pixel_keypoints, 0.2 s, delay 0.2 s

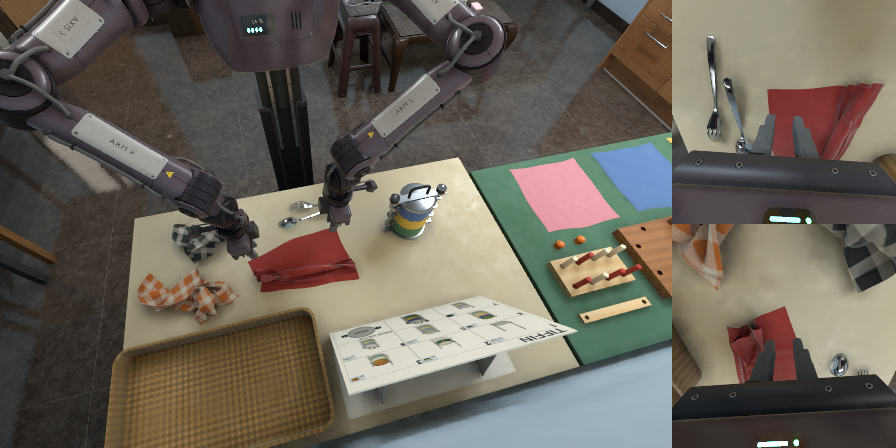R -223 69 850, 12 48 87, -24 -84 49, 22. L -11 -2 894, -13 53 84, 24 84 -49, 22. Base. Camera 844, 1 -51 -86

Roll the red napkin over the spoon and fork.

R402522542417560538415541537 L498468553496512548492494547 B500500500
